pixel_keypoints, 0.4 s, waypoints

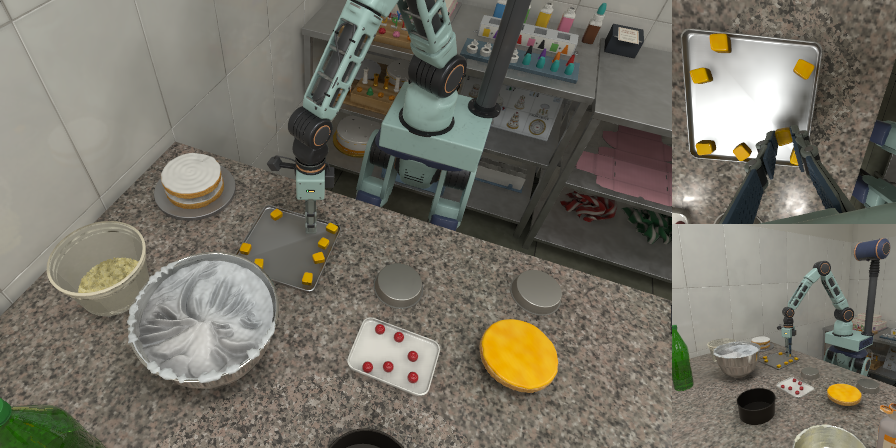R -60 -7 1139, -3 65 76, -3 -76 65, 23. Base. Camera 1784, 3 -65 -76

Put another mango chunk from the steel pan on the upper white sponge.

R469428484469491488469473484 B500500500
